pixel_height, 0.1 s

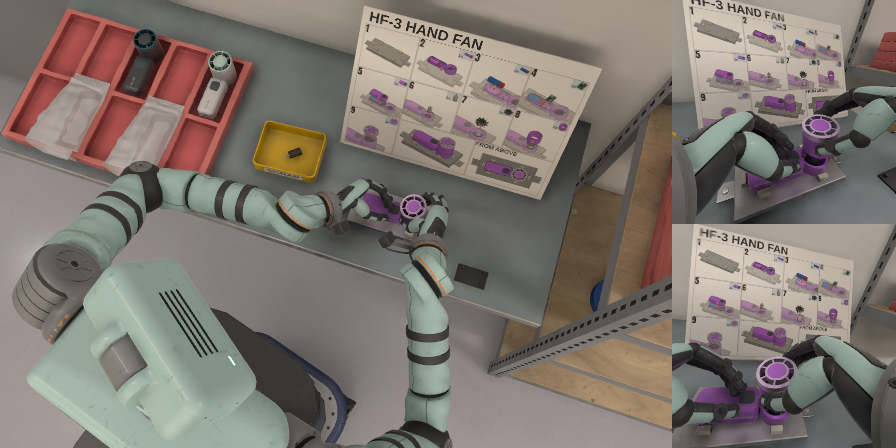R 125 1181 392, -36 80 49, 72 -10 69, 41, tips 14 12 104, 18 65 105, 4 66 105. L 71 1197 399, 73 64 -25, -32 0 -95, 13, tips 12 -26 104, 18 -52 105, 3 -52 105. Base. Camera 1263, -2 95 30, 100 2 0

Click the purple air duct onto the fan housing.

R416210080504500510485t502534489i499478495m500488497 L385209066500500500499t500500500i500500500m500500499 B500500500
